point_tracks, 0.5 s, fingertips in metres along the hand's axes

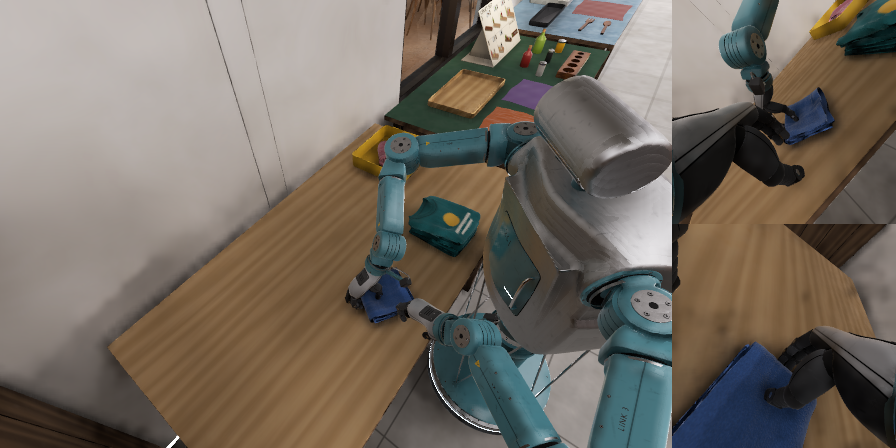R 94 222 994, 28 59 76, -92 40 2, 41, tips 15 18 124, 21 75 125, 4 75 125. L 200 250 847, -2 58 82, 65 63 -43, 47, tips 15 -16 124, 21 -78 125, 4 -78 125. Base. Camera 1719, -7 -66 -75
0: (358.1, 280.4, 0.902)
1: (377.0, 295.1, 0.993)
2: (357.6, 303.5, 0.994)
3 thumb: (0.015, 0.018, 0.124)
4 index: (0.021, 0.075, 0.125)
5 middle: (0.004, 0.075, 0.125)
10: (427.2, 305.5, 0.749)
11: (425.8, 334.3, 0.833)
12: (405.7, 313.9, 0.862)
13 thumb: (0.015, -0.016, 0.124)
14 index: (0.021, -0.078, 0.125)
15 middle: (0.004, -0.078, 0.125)
base: (0.000, 0.000, 0.000)

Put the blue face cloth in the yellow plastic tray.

0: (358.1, 280.5, 0.903)
1: (376.4, 295.4, 0.993)
2: (360.7, 302.5, 0.996)
3 thumb: (0.016, 0.027, 0.123)
4 index: (0.021, 0.068, 0.125)
5 middle: (0.004, 0.069, 0.125)
10: (427.2, 305.5, 0.749)
11: (425.8, 334.3, 0.833)
12: (405.6, 313.8, 0.862)
15 middle: (0.004, -0.078, 0.126)
